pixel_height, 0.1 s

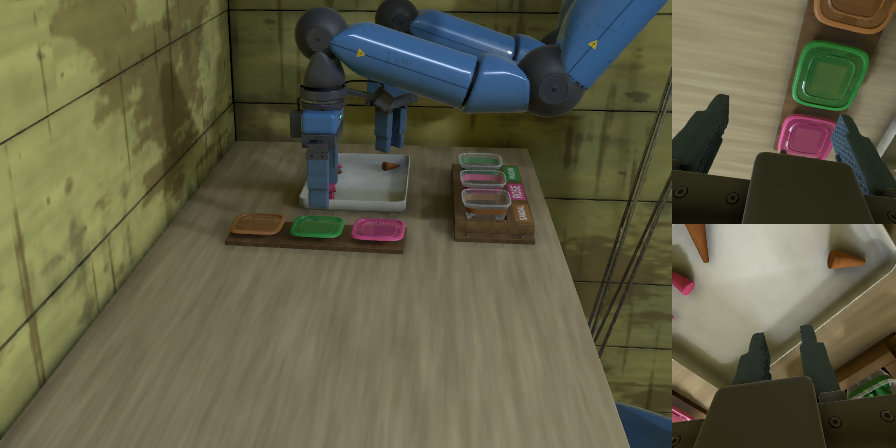R 96 436 1462, -4 100 2, 64 1 77, 30. L -21 413 1159, 0 100 0, 12 0 99, 94. Base. Camera 520, 0 38 93, 100 1 0

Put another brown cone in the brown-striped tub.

R362144078499508498500 L323186107500500500500 B500500500
